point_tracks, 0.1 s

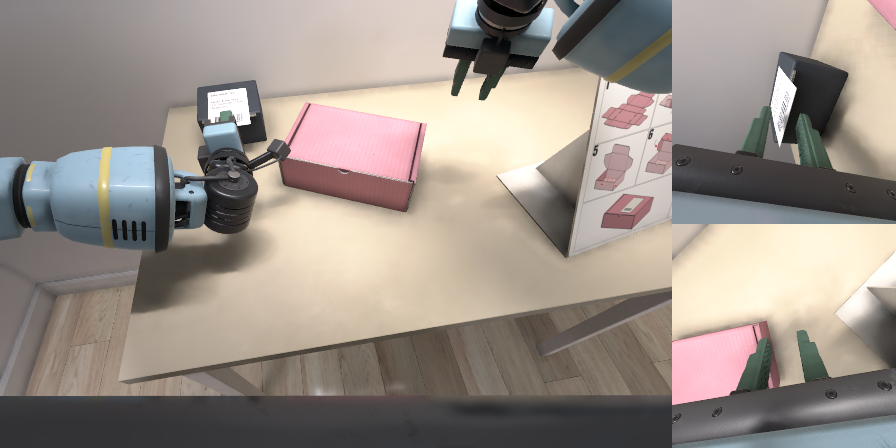R 204 -206 497, 8 29 95, 96 22 -15, 30. L -194 -177 597, -22 -69 69, 4 70 72, 30. Base. Head 0 56. Camera 1275, 0 -56 -83
0: (501.9, 16.4, 0.382)
1: (453.0, 84.3, 0.500)
2: (487.2, 89.5, 0.493)
10: (228.3, 163.5, 0.515)
11: (232.1, 138.0, 0.615)
12: (224.6, 112.9, 0.579)
base: (0.000, 0.000, 0.000)
head: (-0.001, 0.976)

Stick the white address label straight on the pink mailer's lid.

0: (501.9, 16.6, 0.382)
1: (453.0, 84.5, 0.501)
2: (487.2, 89.6, 0.493)
10: (227.8, 160.5, 0.520)
11: (231.8, 135.9, 0.620)
12: (224.3, 110.8, 0.584)
head: (0.001, 0.977)
